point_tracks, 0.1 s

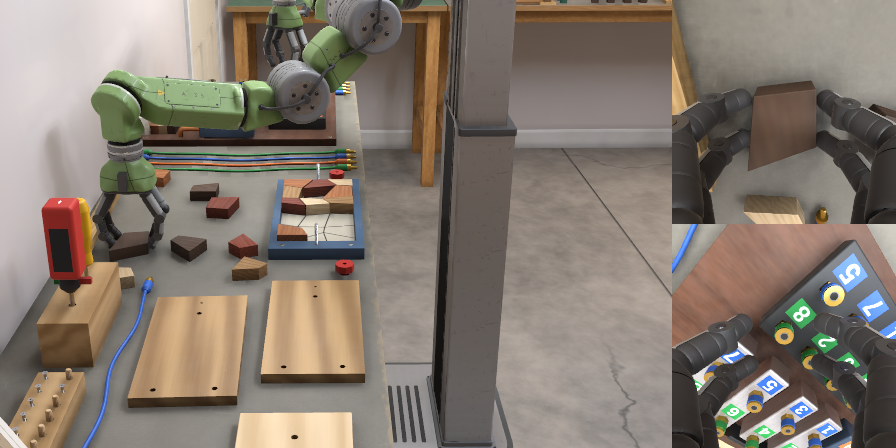R -131 -425 2366, 1 92 40, 76 25 -60, 45, tips 19 -31 147, 18 30 147, -18 30 147, -18 -30 146. L -359 22 1598, 0 92 40, 100 0 1, 48, tips 19 32 147, 18 -33 147, -18 -35 147, -18 34 147. Base. Camera 679, 0 -92 -40
0: (283.7, 15.2, 2.319)
1: (276.0, 59.5, 2.386)
2: (294.1, 63.1, 2.347)
3: (0.019, -0.031, 0.147)
4: (0.018, 0.030, 0.147)
5: (-0.018, 0.030, 0.147)
6: (-0.018, -0.030, 0.146)
10: (126.6, 171.9, 1.551)
11: (152.0, 235.5, 1.599)
12: (113.4, 235.6, 1.598)
13: (0.019, 0.032, 0.147)
14: (0.018, -0.033, 0.147)
15: (-0.018, -0.035, 0.147)
16: (-0.018, 0.034, 0.147)
base: (0.000, 0.000, 0.000)

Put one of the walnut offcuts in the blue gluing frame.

0: (283.7, 15.2, 2.319)
1: (276.0, 59.5, 2.386)
2: (294.1, 63.2, 2.347)
3: (0.019, -0.032, 0.147)
4: (0.018, 0.031, 0.147)
6: (-0.018, -0.029, 0.146)
10: (126.6, 171.8, 1.551)
11: (151.5, 235.4, 1.599)
12: (113.9, 235.5, 1.598)
13: (0.019, 0.031, 0.146)
14: (0.018, -0.029, 0.146)
15: (-0.018, -0.029, 0.145)
16: (-0.018, 0.028, 0.145)
